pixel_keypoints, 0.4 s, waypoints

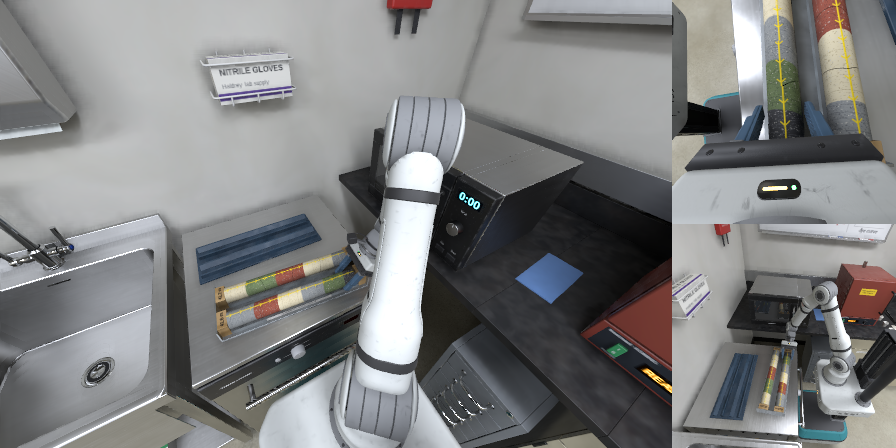R 24 172 753, -58 74 35, -39 -63 67, 58. Base. Camera 673, 0 -74 -67

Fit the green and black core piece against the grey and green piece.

R532536492515592488503560497 B500500500
